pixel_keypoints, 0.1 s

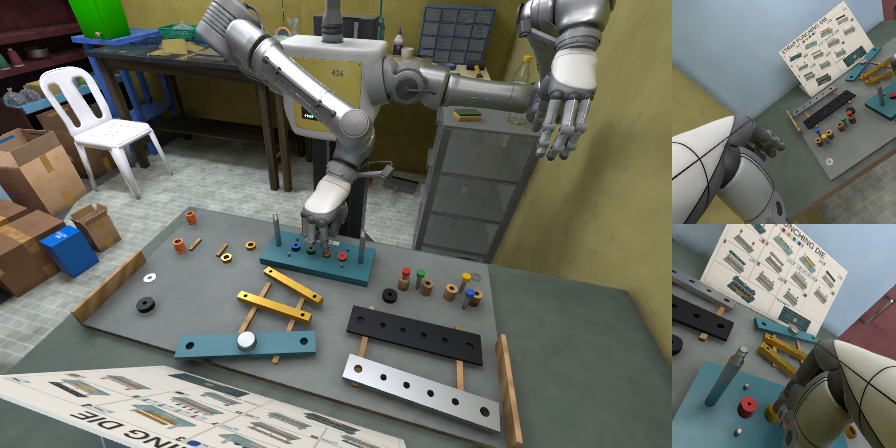R -23 50 676, -7 83 55, -58 42 -70, 0, tips 23 48 87, 18 52 135, 7 47 80, -11 44 71. L 386 -165 602, -2 78 63, 27 -60 75, 104, tips 9 10 133, 25 -112 135, 7 -113 135, -11 -113 131. Base. Camera 517, 2 -78 -63

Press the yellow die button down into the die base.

R492459498491528501487535501t500499500i501498499m500500500r500500500 L733267498 B500500500
